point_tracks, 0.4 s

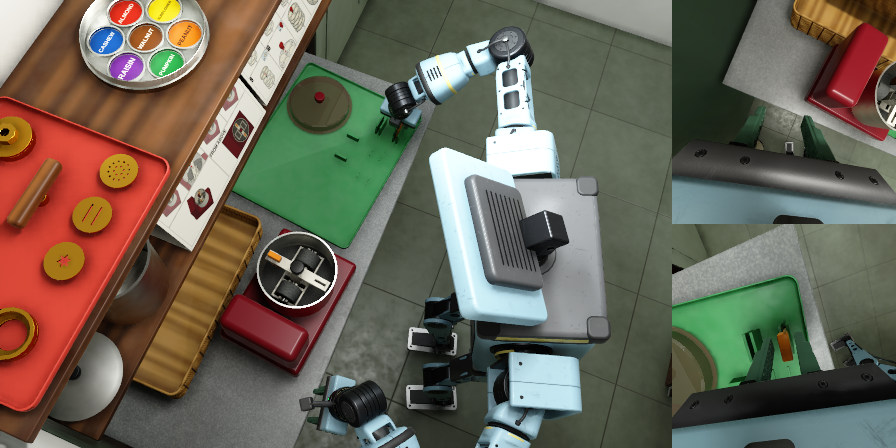R 197 -308 1976, 10 16 98, 88 45 -16, 30. L -43 399 1432, -45 26 85, 20 -90 38, 50. Base. Camera 1797, 3 -38 -93
0: (399.8, 108.2, 1.858)
1: (392.7, 117.7, 1.980)
2: (407.4, 124.8, 1.972)
10: (340.6, 403.8, 1.329)
11: (318.7, 389.1, 1.445)
12: (311.8, 421.5, 1.418)
base: (0.000, 0.000, 0.000)

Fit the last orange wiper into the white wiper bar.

0: (399.8, 108.2, 1.858)
1: (397.0, 119.8, 1.977)
2: (402.9, 122.6, 1.974)
10: (340.4, 403.8, 1.330)
11: (318.5, 389.1, 1.445)
12: (311.7, 421.5, 1.418)
